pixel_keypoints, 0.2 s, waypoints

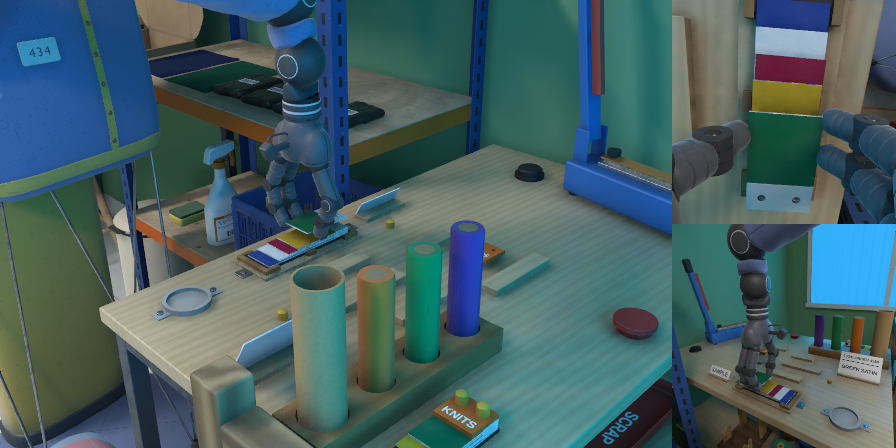R -51 -7 1270, 1 90 44, -69 -31 65, 51, tips 0 -37 176, 15 37 178, -15 37 178. Camera 603, -2 -90 -44

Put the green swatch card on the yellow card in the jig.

R466395501480504506457488498t500511497i500491498m500491498
